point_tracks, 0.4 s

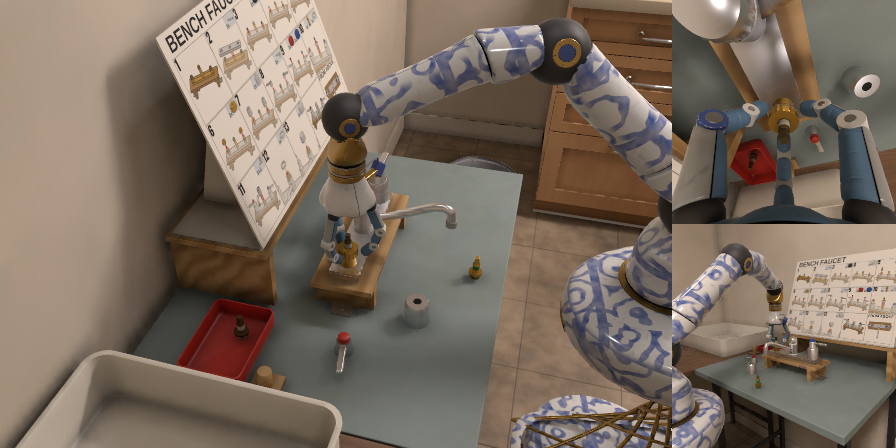R 21 40 1186, 2 80 60, 39 54 -74, 43, tips 0 -29 147, 25 15 147, -26 15 146. Base. Camera 871, -2 -79 -61
0: (346.2, 188.6, 1.114)
1: (340.0, 236.2, 1.209)
2: (354.8, 256.7, 1.163)
3: (0.000, -0.029, 0.147)
4: (0.025, 0.015, 0.147)
5: (-0.026, 0.015, 0.146)
base: (0.000, 0.000, 0.000)

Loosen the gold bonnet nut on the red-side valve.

0: (346.1, 188.5, 1.114)
1: (355.2, 235.9, 1.208)
2: (339.1, 256.6, 1.164)
4: (0.026, 0.015, 0.147)
